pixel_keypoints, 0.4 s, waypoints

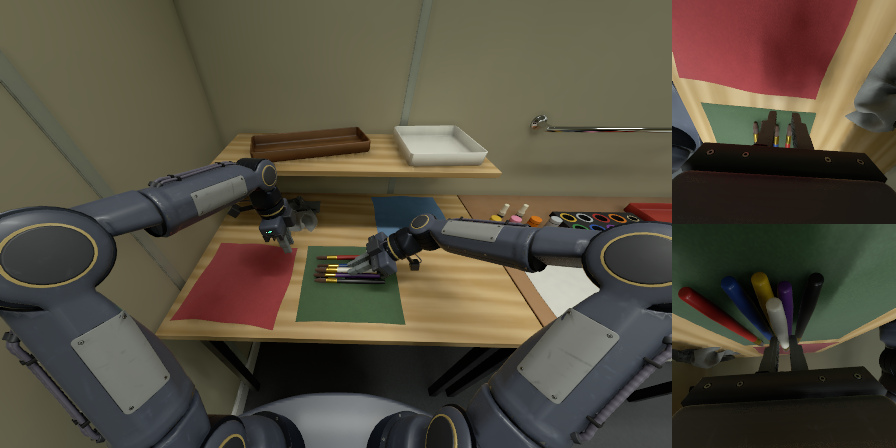R 47 124 631, -76 47 44, -2 67 -74, 14. L -133 58 624, 17 73 66, 2 -67 74, 21. Base. Head 0 42. Camera 549, 0 -74 -67

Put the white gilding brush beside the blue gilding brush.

R552539501515555510516575492 L436480500 E500500
